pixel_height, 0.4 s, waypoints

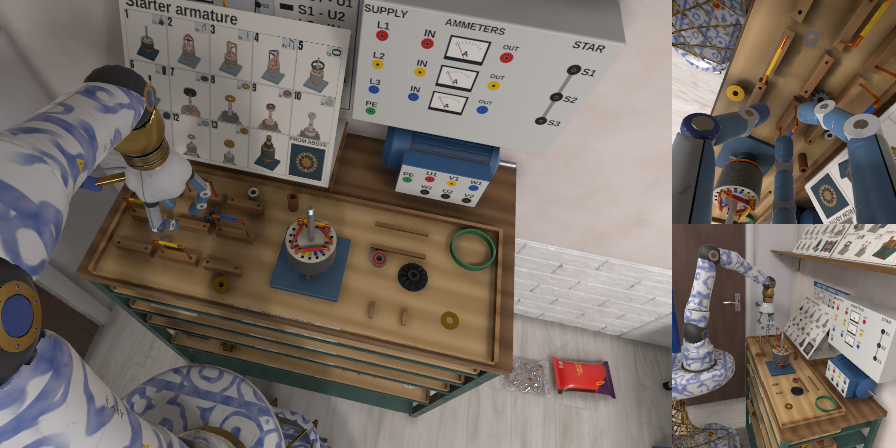R -234 635 371, 1 100 -1, 22 0 98, 29, tips 0 -23 147, 19 11 147, -19 11 146. Base. Camera 797, 4 87 48, 100 -4 0

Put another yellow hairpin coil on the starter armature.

R161230131500500501501i500500500m500500500
